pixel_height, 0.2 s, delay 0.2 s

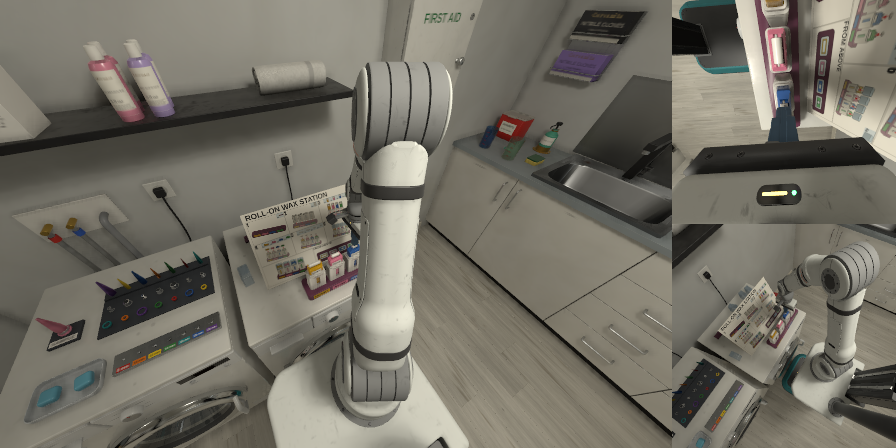R 66 602 509, 1 100 1, -48 0 88, 0. Base. Camera 787, 0 71 70, 100 0 0

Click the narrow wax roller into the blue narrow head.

R354243171
